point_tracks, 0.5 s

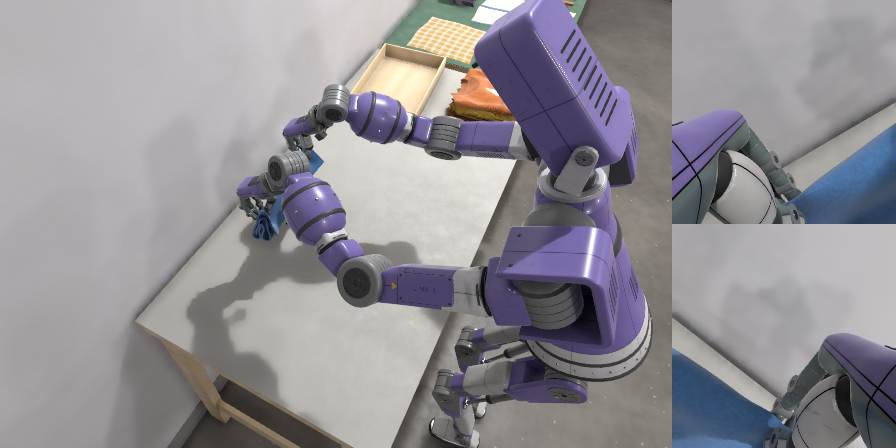R -102 -190 1299, 1 62 78, -91 -31 26, 4, tips 15 31 124, 22 50 126, 4 50 127, -13 48 122. L -188 -38 1178, 0 63 78, 91 32 -26, 4, tips 16 -29 125, 22 -49 125, 4 -48 125, -12 -48 122. Base. Camera 1091, 0 -63 -78
0: (295.0, 119.8, 1.205)
1: (302.0, 155.5, 1.296)
2: (294.2, 153.1, 1.302)
3: (0.015, 0.031, 0.124)
4: (0.022, 0.050, 0.126)
5: (0.004, 0.050, 0.127)
6: (-0.013, 0.048, 0.122)
10: (253.3, 173.9, 1.085)
11: (264.1, 209.5, 1.175)
12: (255.6, 206.5, 1.181)
13: (0.016, -0.029, 0.125)
14: (0.022, -0.049, 0.125)
15: (0.004, -0.048, 0.125)
16: (-0.012, -0.048, 0.122)
base: (0.000, 0.000, 0.000)

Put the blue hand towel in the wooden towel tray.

0: (295.1, 119.7, 1.206)
1: (301.4, 155.2, 1.297)
2: (294.9, 153.2, 1.302)
3: (0.021, 0.078, 0.099)
4: (0.017, 0.021, 0.110)
5: (0.006, 0.033, 0.117)
6: (-0.012, 0.047, 0.122)
10: (253.3, 173.9, 1.085)
11: (263.3, 209.2, 1.176)
12: (256.2, 206.7, 1.181)
13: (0.022, -0.078, 0.099)
14: (0.018, -0.022, 0.109)
15: (0.005, -0.034, 0.117)
16: (-0.012, -0.047, 0.121)
base: (-0.004, -0.060, 0.000)
